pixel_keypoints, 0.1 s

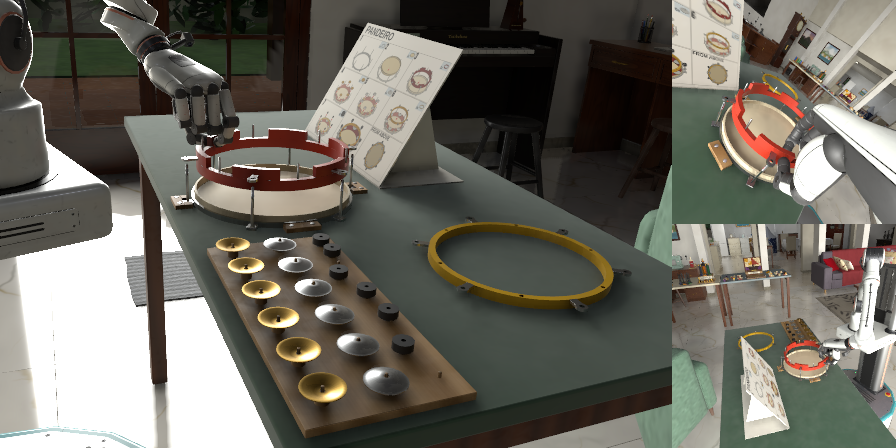R -228 -139 1243, 15 95 27, 77 6 -63, 0, tips 24 55 154, 26 82 157, 10 64 89, -14 61 79, -31 59 72. Base. Camera 426, 6 -92 -38

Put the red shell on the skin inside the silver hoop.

R364293501374390501381390500t504515493i503484490m500500500r500500500l501500500 B500500500
